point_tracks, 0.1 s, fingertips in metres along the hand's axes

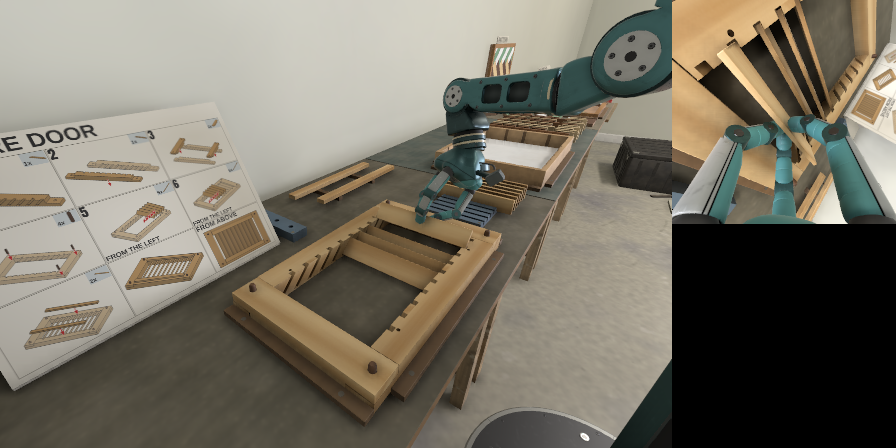R 175 -11 649, -56 82 13, -82 -57 6, 2, tips 0 -7 151, 12 7 152, -6 3 151. Base. Camera 357, -2 -88 -48
0: (460.3, 166.5, 0.634)
1: (427.9, 220.5, 0.648)
2: (418.8, 214.2, 0.650)
3 thumb: (0.000, -0.007, 0.151)
4 index: (0.012, 0.007, 0.152)
5 middle: (-0.006, 0.003, 0.151)
base: (0.000, 0.000, 0.000)

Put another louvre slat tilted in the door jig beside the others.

0: (459.8, 169.4, 0.635)
1: (426.9, 222.8, 0.648)
2: (418.2, 216.7, 0.649)
3 thumb: (0.000, 0.005, 0.144)
4 index: (-0.007, -0.004, 0.140)
5 middle: (0.010, -0.006, 0.140)
